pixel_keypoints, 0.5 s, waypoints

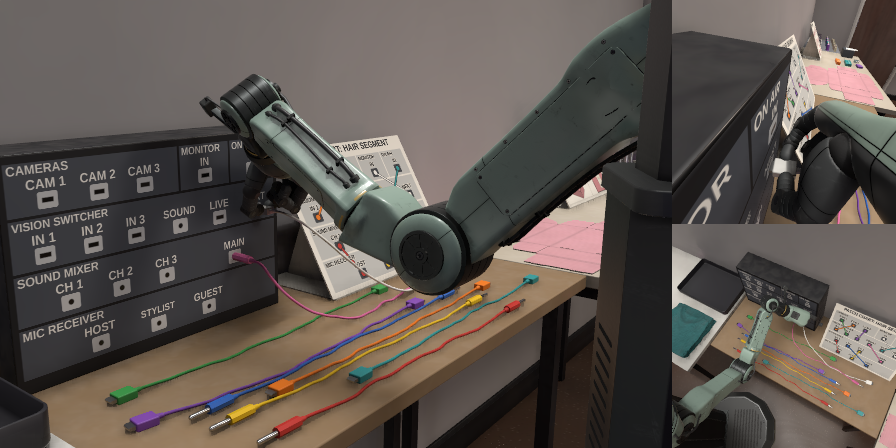R -123 -17 1190, -33 79 52, 68 -18 71, 5, tips 19 39 128, 28 73 132, 8 54 76, -13 52 67. Base. Camera 1205, 0 -98 -22

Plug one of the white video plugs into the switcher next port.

R442396504417485506426482503t505519491i501479487m500500500r500500500 B500500500
